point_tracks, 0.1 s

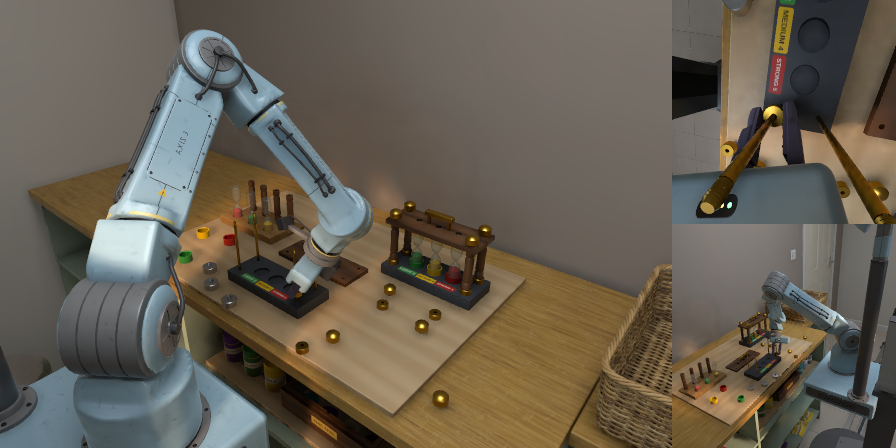R -72 117 972, -46 69 56, 36 -43 83, 22. Base. Camera 614, -1 -89 -45
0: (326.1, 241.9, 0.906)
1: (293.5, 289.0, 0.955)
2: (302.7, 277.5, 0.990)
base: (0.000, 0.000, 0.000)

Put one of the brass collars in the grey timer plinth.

0: (326.7, 248.5, 0.912)
1: (296.8, 291.8, 0.970)
2: (301.1, 286.4, 0.987)
